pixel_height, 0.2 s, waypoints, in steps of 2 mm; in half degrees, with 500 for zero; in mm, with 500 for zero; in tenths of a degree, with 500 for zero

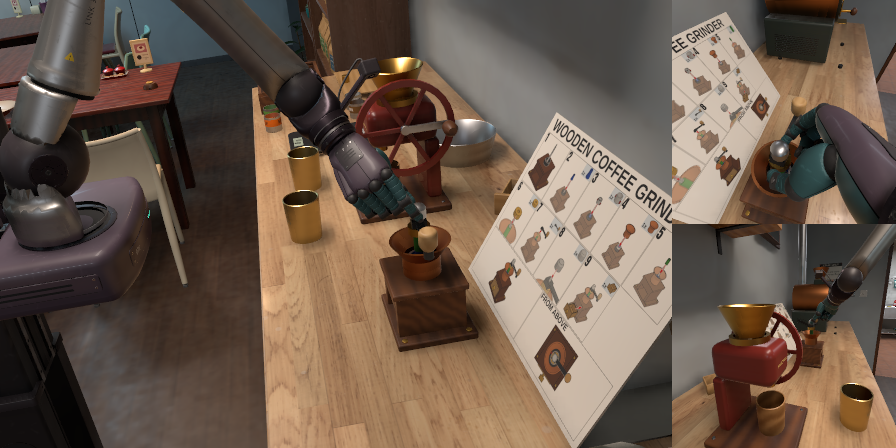R 55 449 880, 58 81 7, 12 0 -99, 20, tips 15 24 124, 15 75 126, 6 44 74, -10 40 66, -22 39 59. Base. Camera 1555, -6 47 88, 99 12 0

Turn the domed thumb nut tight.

R395205554500497500498t501500500i499493499m500501500r500500500l500500500 B500500500
